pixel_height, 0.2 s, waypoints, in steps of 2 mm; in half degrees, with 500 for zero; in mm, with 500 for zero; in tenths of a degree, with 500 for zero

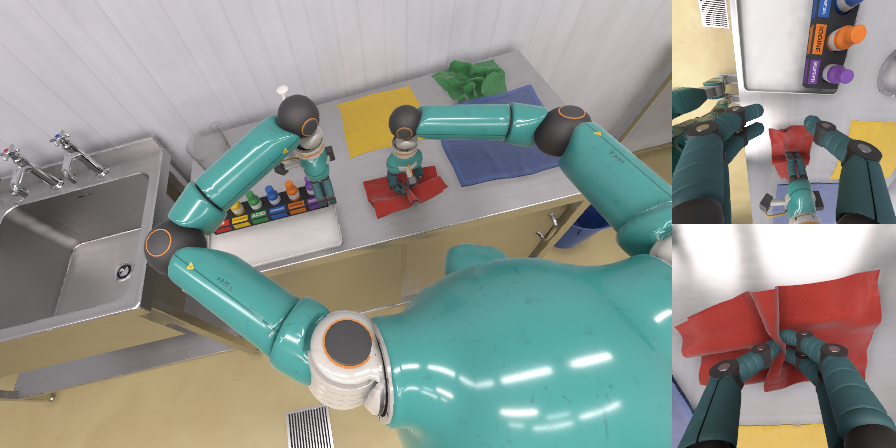R 56 747 548, -2 100 0, -98 -2 -19, 0, tips 0 -11 145, 12 3 146, -12 2 147. L -135 601 463, -2 100 9, -19 -9 98, 44, tips 0 31 145, 12 -30 147, -12 -30 147. Base. Camera 1665, -15 85 51, 98 18 0

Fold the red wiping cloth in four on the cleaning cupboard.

R403187457500500500501t500525486i500481489m500481489 L324187532500500500499t500500500i500500500m500500500 B500500500
